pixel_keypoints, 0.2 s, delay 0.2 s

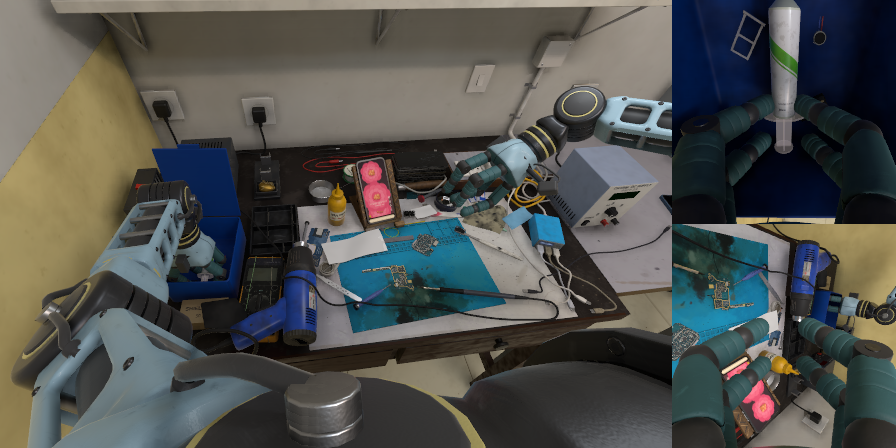R 221 -46 600, -75 59 30, -58 -38 -72, 22, tips 18 -19 131, 19 19 131, -19 19 131, -19 -19 131. L -277 112 695, -3 66 75, 100 -2 6, 12, tips 18 14 131, 19 -14 130, -19 -19 131, -19 23 129. Camera 653, 3 -63 -77

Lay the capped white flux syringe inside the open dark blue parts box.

R681397500624469503616452497t500500500i500500500m500500500r500501500 L351528508373580508364580509t500481492i501528483m500500500r500500500
